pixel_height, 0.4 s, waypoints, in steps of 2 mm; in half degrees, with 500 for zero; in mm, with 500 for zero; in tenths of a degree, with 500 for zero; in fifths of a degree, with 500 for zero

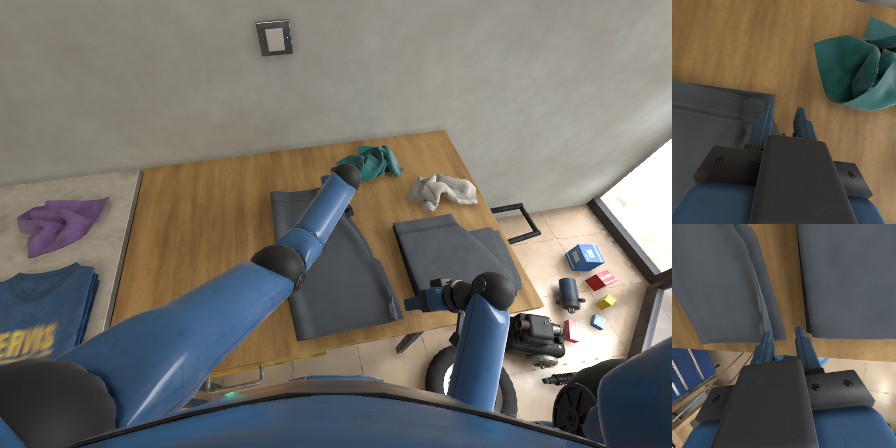R 200 746 239, -43 89 17, 90 40 16, 32. L -9 752 629, -16 81 57, 98 6 18, 32. Base. Head 0 57. Camera 1599, 0 84 54, 100 0 0

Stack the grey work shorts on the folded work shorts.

R419265461516503471500 L326179465490500491500 B500500500 E500500
